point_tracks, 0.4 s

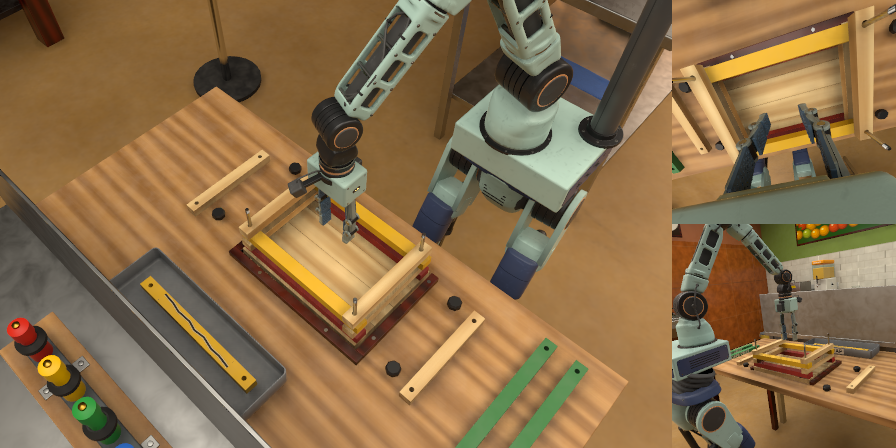R 1 0 1213, 0 58 82, -72 -57 40, 52. Base. Camera 1154, -1 -58 -81
0: (335.9, 185.4, 1.115)
1: (348.8, 233.5, 1.199)
2: (322.9, 213.0, 1.228)
base: (0.000, 0.000, 0.000)

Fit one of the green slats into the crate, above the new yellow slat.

0: (382.0, 223.6, 1.074)
1: (392.5, 270.8, 1.157)
2: (364.7, 248.8, 1.186)
